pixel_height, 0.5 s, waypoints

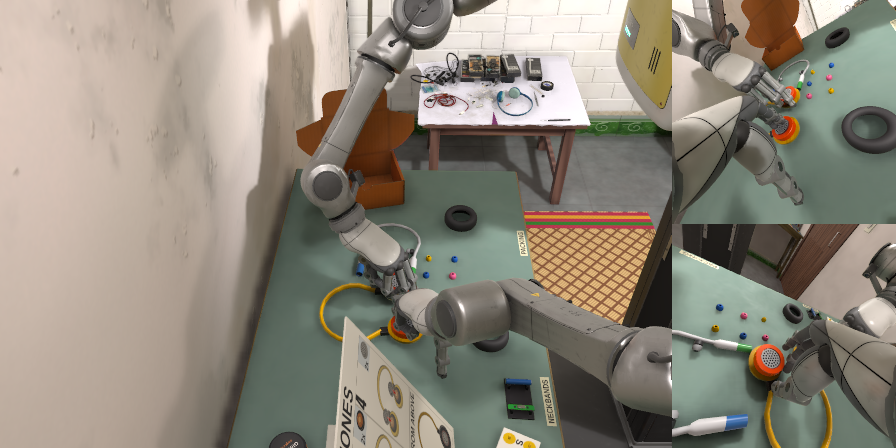R 37 857 784, 0 100 0, 80 0 -60, 41, tips 15 29 134, 24 107 136, 8 65 135, -11 44 70. L 94 848 650, -3 100 4, 47 4 -88, 104, tips 9 10 133, 26 -112 135, 7 -113 135, -11 -44 71. Camera 887, -4 67 75, 100 6 0

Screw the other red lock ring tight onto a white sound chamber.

R386285030500501500531t497482500i501505499m499525500r500500501 L425344031496500497488t500500500i499500500m500511502r500500500
